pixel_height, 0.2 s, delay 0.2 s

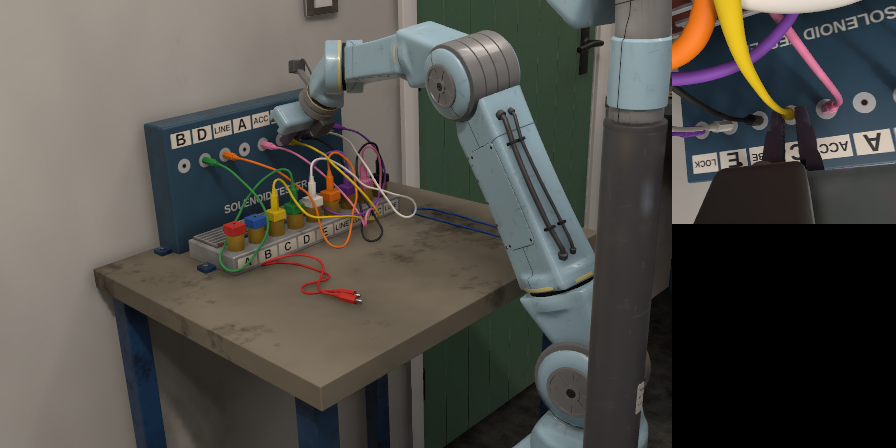R -94 346 1406, -50 70 50, -71 -1 -70, 11. Camera 504, -2 34 94, 100 5 0

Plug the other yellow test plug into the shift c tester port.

R287135158500500500489
